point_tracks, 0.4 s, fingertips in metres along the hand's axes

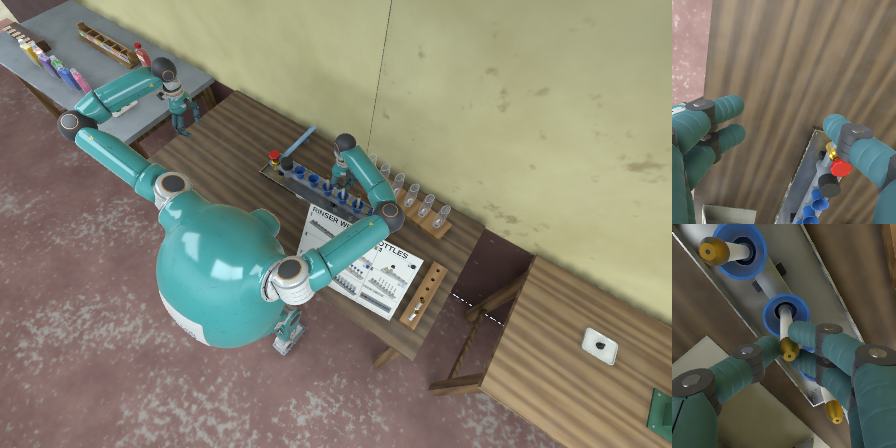R 27 -151 1284, -1 48 88, 91 -36 21, 6, tips 0 -11 146, 12 11 146, -12 12 146. L -539 -365 1219, -2 48 88, 37 -81 45, 56, tips 0 37 145, 12 -36 147, -12 -36 147. Base. Camera 1219, 3 -48 -88
0: (343.0, 165.3, 1.179)
1: (339.0, 185.8, 1.282)
2: (344.9, 183.6, 1.287)
3 thumb: (0.000, -0.011, 0.146)
4 index: (0.012, 0.011, 0.146)
5 middle: (-0.012, 0.012, 0.146)
10: (177.7, 98.9, 1.113)
11: (196.2, 118.3, 1.236)
12: (184.6, 132.0, 1.202)
13 thumb: (0.000, 0.037, 0.145)
14 index: (0.012, -0.036, 0.147)
15 middle: (-0.012, -0.036, 0.147)
base: (0.000, 0.000, 0.000)

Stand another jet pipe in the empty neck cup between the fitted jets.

0: (343.4, 166.6, 1.185)
1: (337.8, 187.4, 1.286)
2: (346.4, 184.3, 1.294)
3 thumb: (0.000, -0.019, 0.145)
4 index: (0.012, 0.019, 0.146)
5 middle: (-0.012, 0.019, 0.146)
10: (177.7, 98.9, 1.114)
11: (196.3, 118.3, 1.236)
12: (184.6, 132.0, 1.202)
14 index: (0.012, -0.036, 0.146)
15 middle: (-0.012, -0.036, 0.146)
